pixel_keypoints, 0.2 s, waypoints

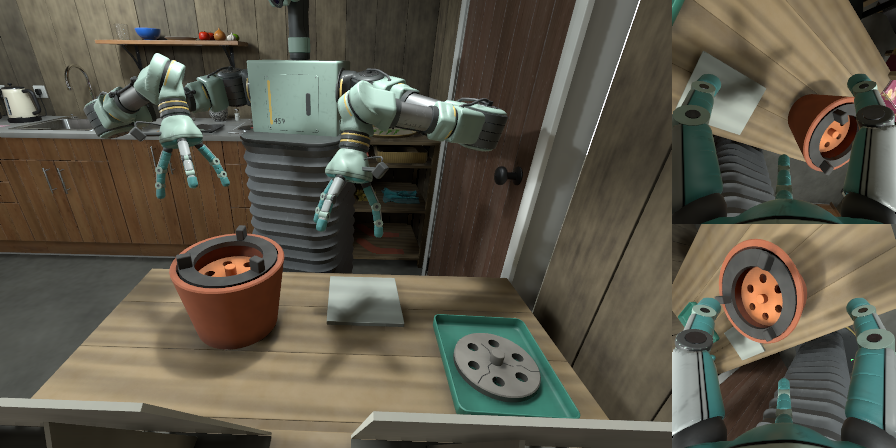R -318 -86 747, 21 97 10, -37 -2 93, 142, tips 0 -82 147, 71 41 147, -71 41 147. L 8 0 681, -18 98 9, -40 1 -92, 142, tips 0 82 147, 71 -41 147, -71 -41 146. Base. Camera 557, 1 -90 -44

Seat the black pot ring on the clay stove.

done
